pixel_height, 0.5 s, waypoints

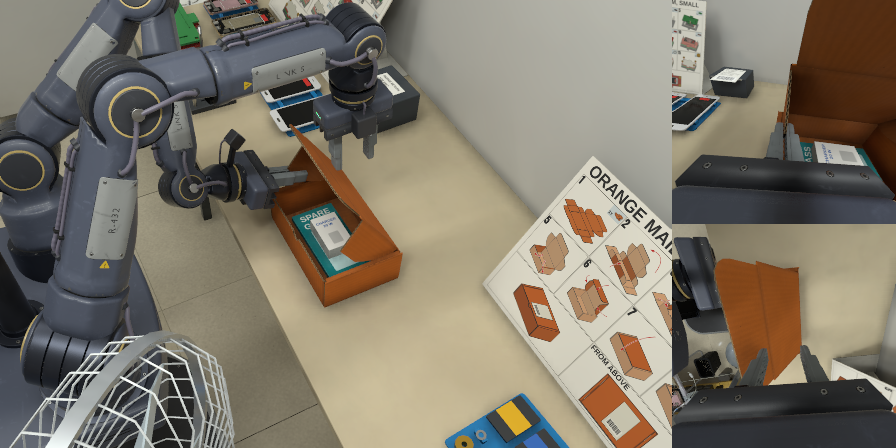R 49 727 770, 4 100 2, 89 -5 45, 46. L -42 867 863, 84 29 46, 48 -2 -88, 3. Base. Camera 977, 2 76 65, 100 -3 0

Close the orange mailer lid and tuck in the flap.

R347160241500500500500 L298174110499499500501 B500500500
